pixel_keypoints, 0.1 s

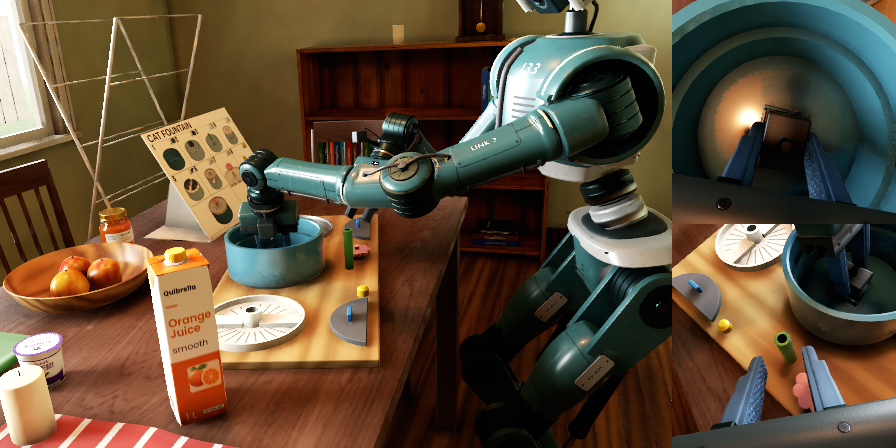R 47 -21 1242, -43 87 -23, -73 -19 65, 35. L -123 61 1252, 7 77 63, 100 -4 -7, 37. Base. Camera 1262, -5 -94 -33

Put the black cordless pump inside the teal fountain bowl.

R543420497529499497509492497 L431474500457542500422543500 B500500500
